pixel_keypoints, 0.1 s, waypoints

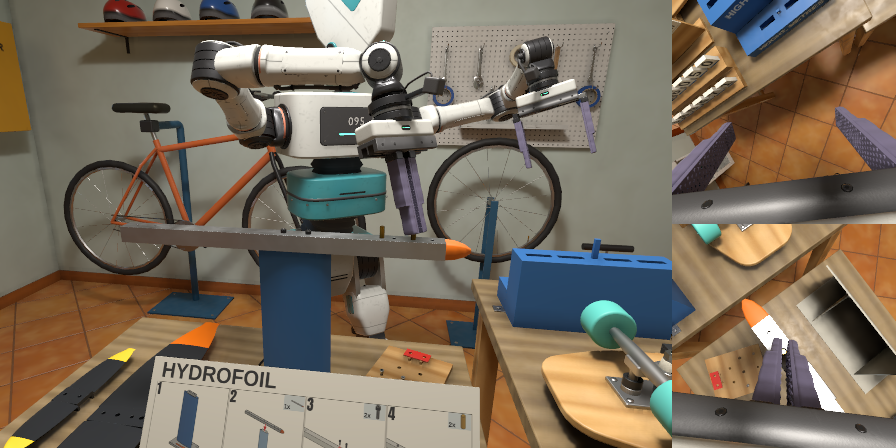R 124 4 646, 20 98 -2, -81 15 -57, 7. L 542 -165 994, 22 98 0, -81 18 55, 128. Base. Camera 588, 1 -96 -27

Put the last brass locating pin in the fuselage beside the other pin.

R562391498585499505569505495 L710326500688409501756385500 B500500500
